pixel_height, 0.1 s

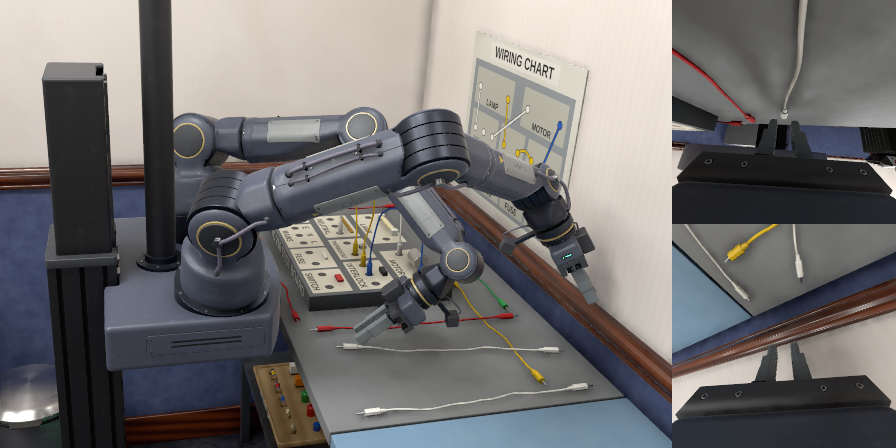R 481 600 1240, 56 83 -8, 14 0 99, 19. L 88 714 1260, -75 66 -3, 5 0 -100, 19. Base. Camera 750, 2 37 93, 100 -6 0

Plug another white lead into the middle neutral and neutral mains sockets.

R589292150 L354337025 B500500500
